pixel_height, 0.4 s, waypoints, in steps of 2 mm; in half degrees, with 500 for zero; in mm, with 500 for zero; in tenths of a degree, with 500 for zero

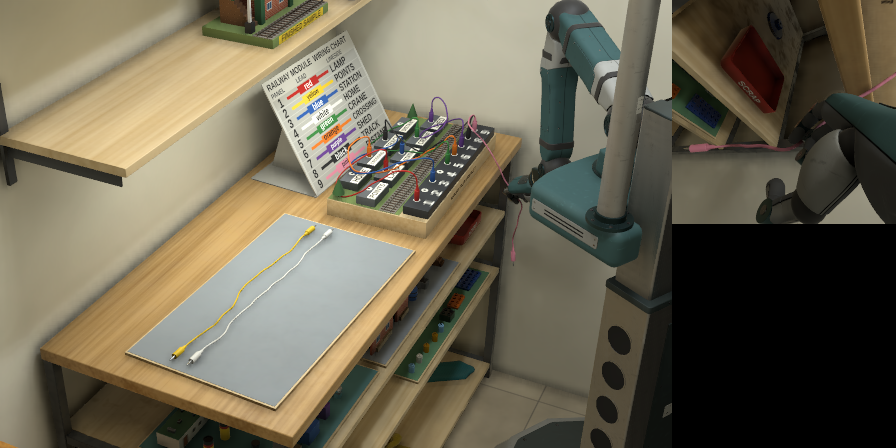R 495 1375 2333, 31 89 32, -71 -1 71, 28, tips 15 19 107, 16 80 107, 6 44 75. Base. Camera 2102, 0 52 85, 100 0 0

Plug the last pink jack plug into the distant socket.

R527207363496505504504t501497500i499502500m500500500 B500500500
